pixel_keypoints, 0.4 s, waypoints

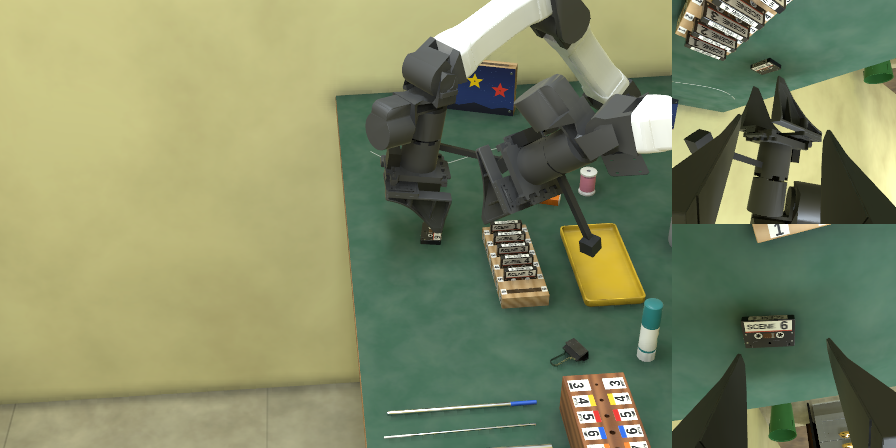R 159 -16 1775, -11 82 56, 4 57 -82, 68. L 244 -18 1607, -49 24 84, -79 29 -54, 68. Camera 1079, -4 -81 -58

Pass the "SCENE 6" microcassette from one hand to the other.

R600397511591467512588513513 L722446500646493500689467500
